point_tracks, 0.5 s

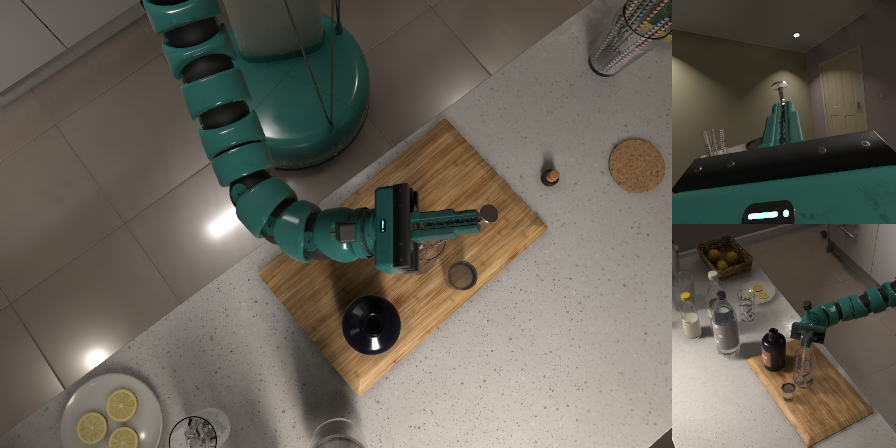R 167 -3 691, 89 -10 -45, -2 96 -26, 4. Camera 948, 0 -20 -98
0: (379.7, 230.1, 0.745)
1: (467.8, 211.6, 0.694)
2: (468.6, 230.4, 0.687)

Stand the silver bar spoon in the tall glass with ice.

0: (379.6, 230.4, 0.746)
1: (467.0, 198.3, 0.700)
2: (468.9, 244.9, 0.684)
